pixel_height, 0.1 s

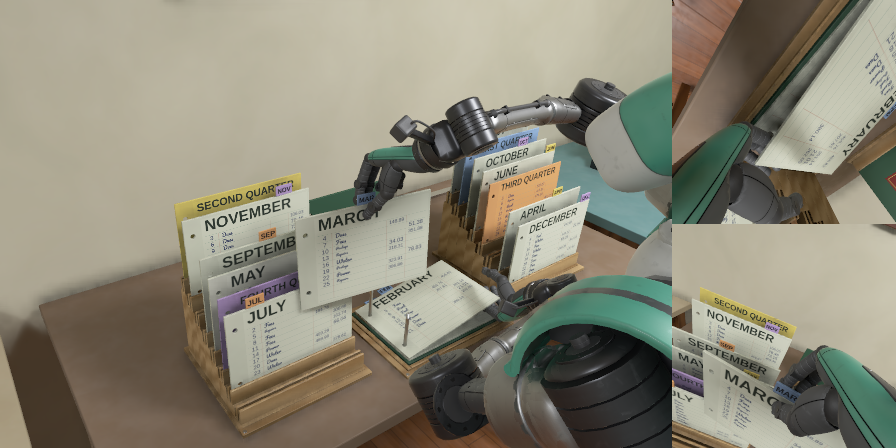R 57 419 812, -34 94 -6, -52 -14 84, 0, tips 15 41 124, 21 55 125, 2 52 123, -10 42 56, -22 42 51. L 319 666 975, -36 -4 93, 2 -100 -4, 36, tips 15 -22 124, 21 -74 126, 4 -72 125, -13 -72 122, -27 -74 109. Base. Camera 738, 1 48 88, 100 -2 0

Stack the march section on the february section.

R389183351499499499500t501529486i500485493m503488493r500500500l500500500 L502293070498502500498t500500500i500503500m500501500r500500500l500500500 B500500500
